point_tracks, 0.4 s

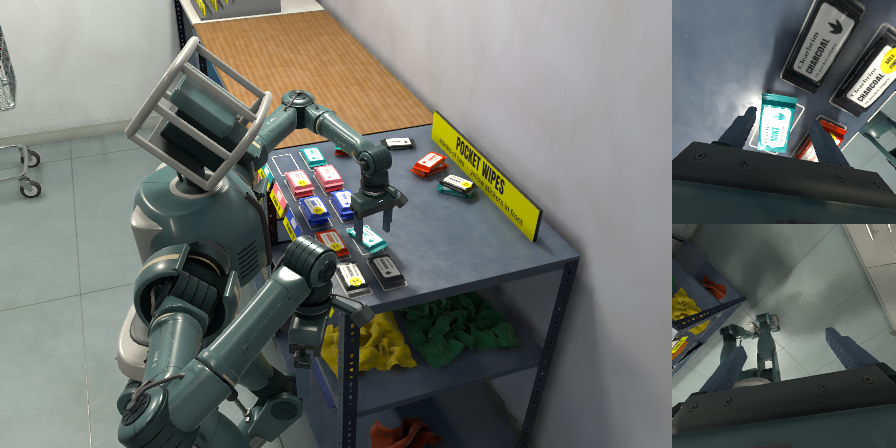R -40 222 1088, -1 81 58, -15 58 -80, 110. L 93 20 1706, 0 82 58, -84 31 -44, 73. Base. Camera 1065, 1 -81 -58
0: (309.9, 306.0, 1.017)
1: (317.3, 332.6, 1.140)
2: (302.7, 392.5, 1.035)
10: (373.5, 190.9, 1.637)
11: (356.5, 236.8, 1.686)
12: (386.8, 225.4, 1.727)
base: (0.000, 0.000, 0.000)

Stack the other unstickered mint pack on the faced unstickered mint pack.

0: (309.8, 306.1, 1.017)
1: (317.3, 332.8, 1.140)
2: (302.8, 392.7, 1.035)
10: (368.7, 186.0, 1.663)
11: (352.7, 231.9, 1.709)
12: (381.2, 219.5, 1.755)
